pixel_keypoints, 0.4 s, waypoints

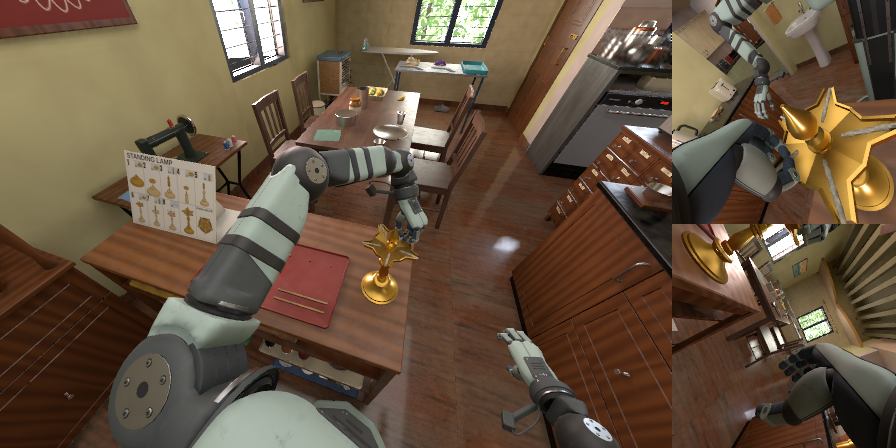R 407 307 533, 24 37 90, 0 -92 38, 52, tips 13 7 104, 18 71 105, 4 71 105, -11 72 102. L 184 41 611, -11 74 66, -59 -59 56, 0, tips 15 -32 90, 16 -45 91, 6 -37 57, -8 -35 50. Base. Head 33 46. Camera 1548, 0 -69 -72

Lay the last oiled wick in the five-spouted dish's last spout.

R695703501672714503664667498t500500500i500500499r500500500 L581471508561518511569528503t499498499i500502499m500500499r500500499 B500500500
